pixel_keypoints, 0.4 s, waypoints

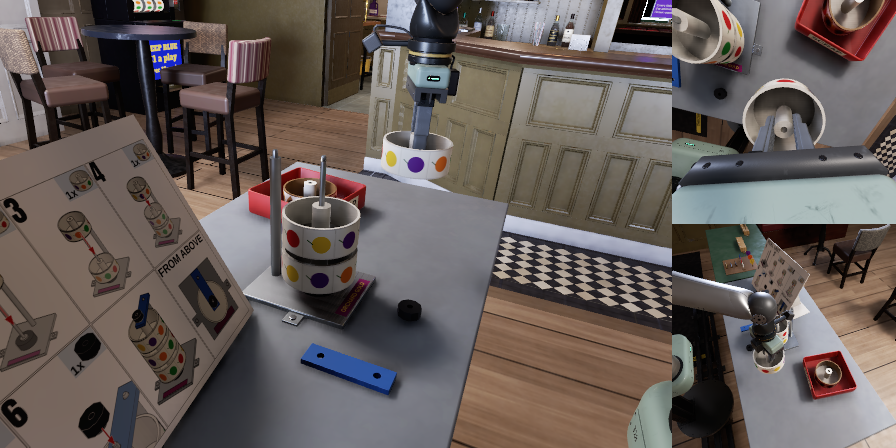R 131 -132 739, -6 89 45, 3 -44 90, 24. Camera 410, 5 -89 -45

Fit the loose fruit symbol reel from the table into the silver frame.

R562202393557338419547334383
